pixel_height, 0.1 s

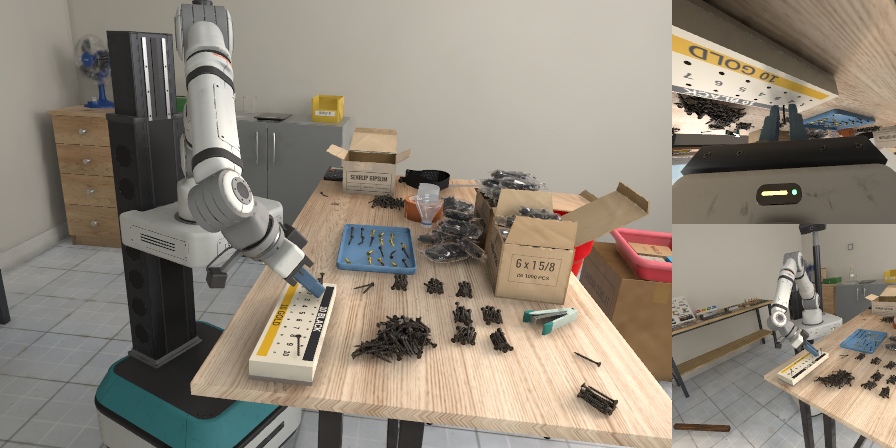R -23 364 731, 57 74 37, -54 0 84, 12. Base. Camera 412, 1 33 94, 100 -4 0

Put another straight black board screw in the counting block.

R308277065494497503500 B500500500
